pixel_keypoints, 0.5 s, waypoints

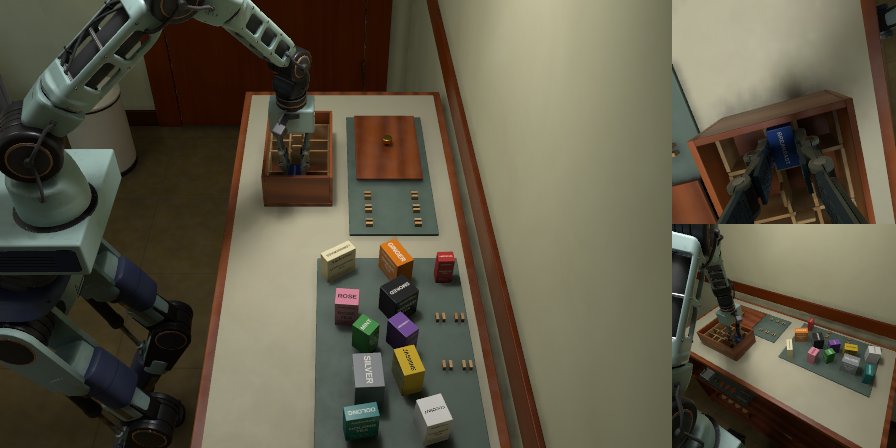R -94 -126 1528, -1 70 71, -100 0 -1, 25. Base. Camera 1077, 1 -71 -71

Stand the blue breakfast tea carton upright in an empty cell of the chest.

R456353500471416500445416500 B500500500
